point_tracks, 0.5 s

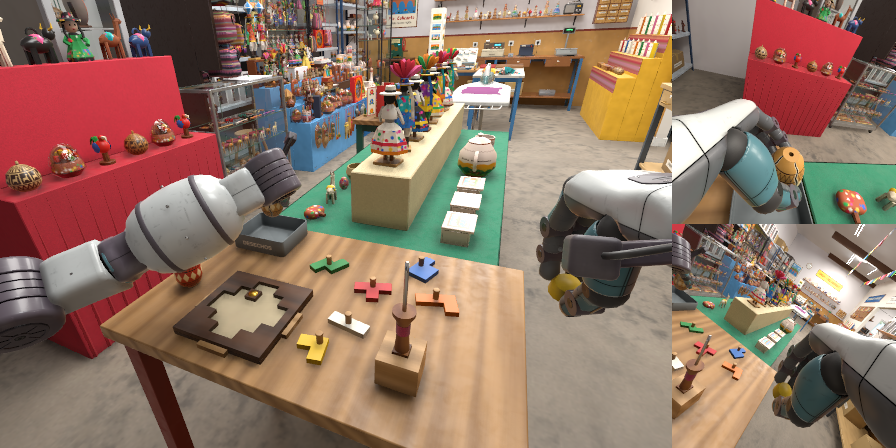R 230 58 352, 12 67 73, 18 -74 65, 18, tips 21 38 153, 33 77 154, 8 77 154. L -165 -58 889, 25 27 93, 95 11 -29, 50, tips 22 -20 153, 34 -90 155, 9 -91 154. Base. Camera 470, -4 -89 -46
0: (626.4, 192.1, 0.264)
1: (573.2, 298.7, 0.339)
2: (563.7, 266.0, 0.364)
3: (0.021, 0.038, 0.153)
4: (0.033, 0.077, 0.154)
5: (0.008, 0.077, 0.154)
10: (245.3, 181.7, 0.778)
11: (281.4, 201.0, 0.879)
12: (256.3, 198.5, 0.899)
13: (0.022, -0.020, 0.153)
14: (0.034, -0.090, 0.155)
15: (0.009, -0.091, 0.154)
base: (0.000, 0.000, 0.000)

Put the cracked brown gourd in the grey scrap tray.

0: (626.1, 192.0, 0.264)
1: (571.0, 291.9, 0.344)
2: (565.2, 271.9, 0.359)
3: (0.020, 0.053, 0.149)
4: (0.033, 0.070, 0.152)
5: (0.009, 0.068, 0.150)
10: (247.0, 202.3, 0.799)
11: (279.3, 220.1, 0.901)
12: (260.0, 218.0, 0.917)
13: (0.023, -0.033, 0.151)
14: (0.033, -0.083, 0.154)
15: (0.009, -0.085, 0.153)
